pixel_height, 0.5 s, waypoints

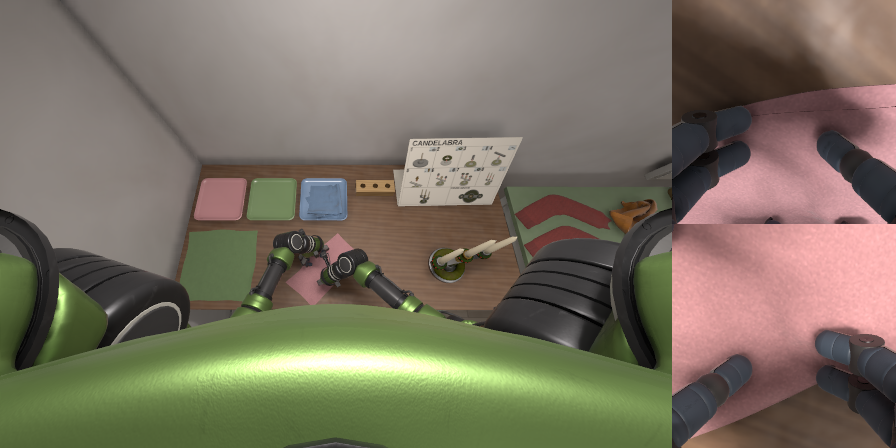R -15 977 161, -2 99 13, 87 -4 49, 38, tips 0 -28 145, 12 27 147, -12 27 146. L -85 977 231, 2 99 -13, 87 4 48, 39, tips 0 29 146, 12 -27 146, -12 -27 146. Base. Head 0 69. Camera 997, 0 93 36, 100 0 0

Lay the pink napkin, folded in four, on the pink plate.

R331275017500500500501t500499500i500500500m500500500 L314258016500500500501t500500500i500500500m500500500 B500500500
